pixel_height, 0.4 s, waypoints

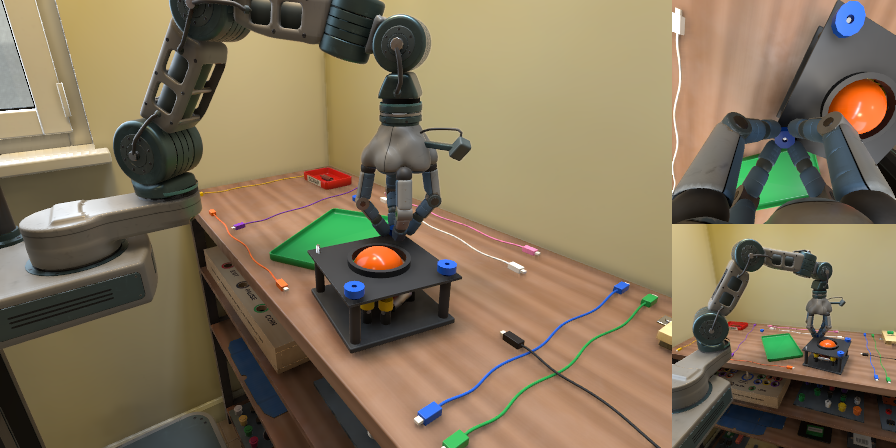R 88 250 587, 0 100 0, -100 0 -2, 19, tips 0 -19 157, 20 0 157, 0 19 157, -18 0 157. Base. Camera 345, -1 38 92, 100 3 0

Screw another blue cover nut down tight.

R396224096500501500508t500495501i505500501m500505501r495500500 B500500500
